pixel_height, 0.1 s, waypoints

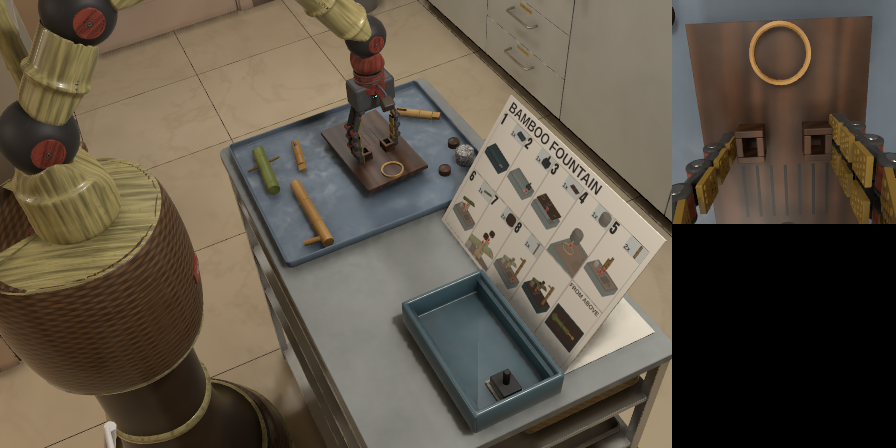R -36 1078 1269, 0 100 0, -89 -1 -45, 79. Base. Camera 1135, -8 72 69, 99 12 0

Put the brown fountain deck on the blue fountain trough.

R373111161500516499490 B500501500
